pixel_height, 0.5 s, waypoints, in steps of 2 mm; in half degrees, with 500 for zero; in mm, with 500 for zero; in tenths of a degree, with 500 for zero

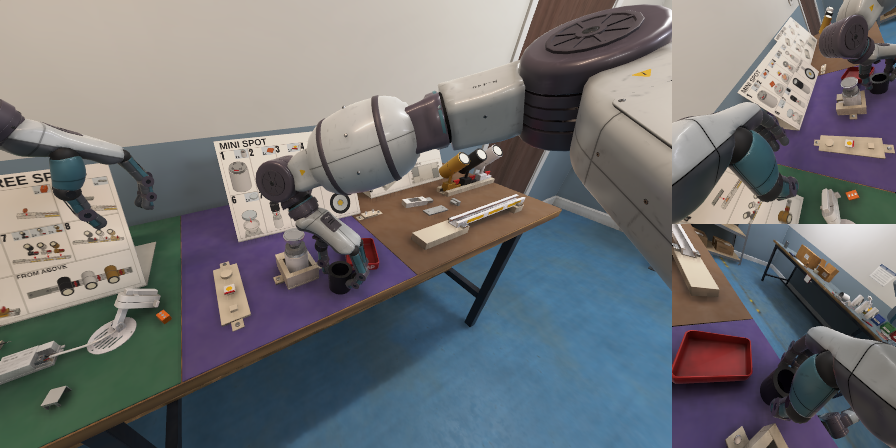R 9 414 412, 1 100 -1, 87 -1 -49, 49, tips 22 23 153, 34 93 154, 9 92 154. L -405 232 396, 0 100 -1, -41 -1 -91, 58, tips 21 -19 153, 33 -97 154, 9 -98 154. Base. Camera 1260, 0 56 83, 100 0 0

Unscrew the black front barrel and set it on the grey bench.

R339272423500500500502t500499500i500501500m500501500 L120208514500500500501t499501500i500499501m500500500 B500500500
